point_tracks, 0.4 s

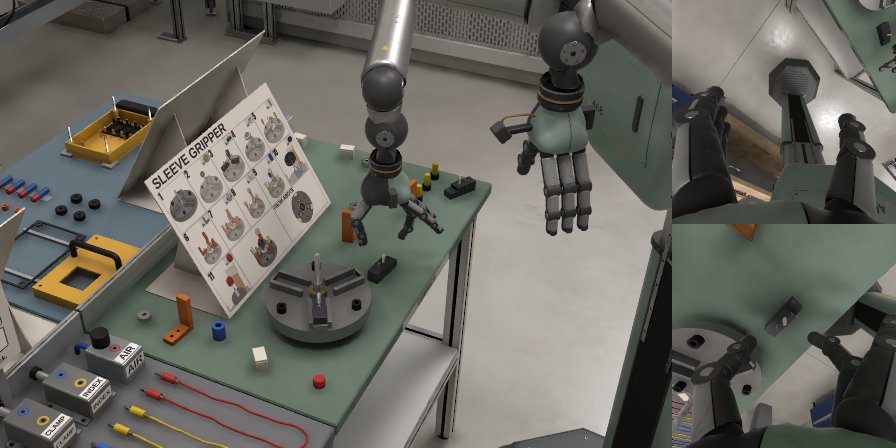R 92 20 1717, 1 81 59, 97 -14 18, 60, tips 0 -42 146, 23 102 130, 0 36 147, -23 102 129. L 300 -45 1285, 1 81 59, -24 -57 79, 126, tips 0 76 145, 23 -74 147, 0 -74 147, -23 -74 147. Base. Camera 1119, -1 -81 -59
0: (384.2, 181.4, 1.647)
1: (362.9, 236.7, 1.710)
2: (402.9, 230.7, 1.724)
3: (0.000, -0.042, 0.146)
4: (0.023, 0.102, 0.130)
5: (0.000, 0.036, 0.147)
6: (-0.023, 0.102, 0.129)
10: (555.5, 118.2, 1.215)
11: (523.5, 165.2, 1.343)
12: (566.7, 220.4, 1.228)
13: (0.000, 0.076, 0.145)
14: (0.023, -0.074, 0.147)
15: (0.000, -0.074, 0.147)
16: (-0.023, -0.074, 0.147)
base: (0.000, 0.000, 0.000)

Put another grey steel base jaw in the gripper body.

0: (383.3, 186.4, 1.651)
1: (368.1, 234.5, 1.732)
2: (396.5, 241.9, 1.712)
3: (0.000, -0.028, 0.146)
5: (0.000, 0.027, 0.147)
10: (555.7, 117.9, 1.215)
11: (523.8, 165.0, 1.343)
12: (566.9, 220.1, 1.228)
